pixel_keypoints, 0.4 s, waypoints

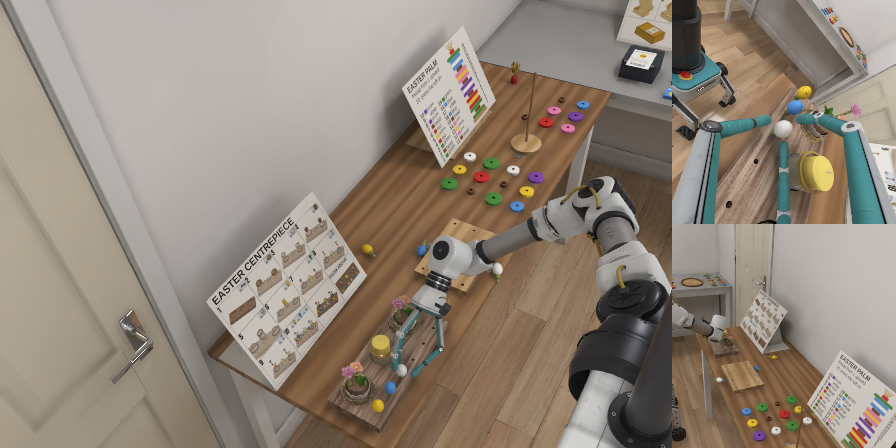R 158 339 1525, -39 92 1, -90 -38 21, 44, tips 0 -29 200, 25 14 200, -25 14 200. Base. Camera 1388, -10 -70 -70

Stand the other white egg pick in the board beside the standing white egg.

R587634496i500500500m500500500 B500500500
